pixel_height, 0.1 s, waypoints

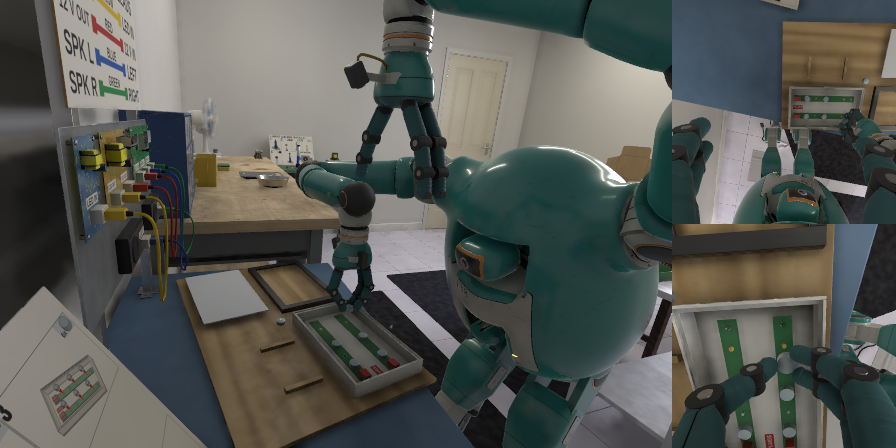R 53 380 693, 0 100 0, 86 0 51, 11, tips 0 -14 146, 12 13 147, -12 15 147. L 80 64 466, 0 100 0, -48 0 88, 126, tips 0 75 145, 12 -74 147, -12 -74 147. Base. Camera 445, 2 28 96, 100 -7 0

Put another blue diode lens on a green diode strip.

R345308049503500494497t500501500i500499500m500499500 L392175381 B500500500
